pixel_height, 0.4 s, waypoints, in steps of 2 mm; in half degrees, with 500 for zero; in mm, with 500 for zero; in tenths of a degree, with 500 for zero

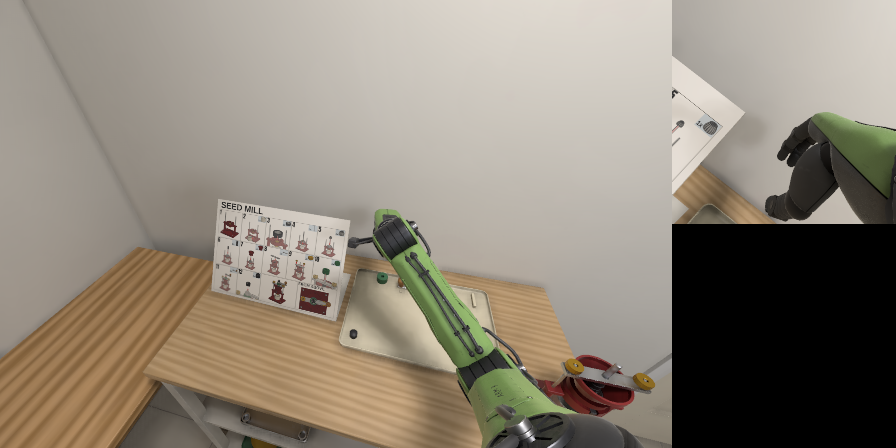R 120 487 580, 5 92 38, 11 -38 92, 45, tips 15 17 124, 23 77 125, 6 77 125, -10 40 66. Base. Camera 1581, 0 61 80, 100 0 0

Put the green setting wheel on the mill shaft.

R386245510463532510502t500499500i500501500m500501500r500500500
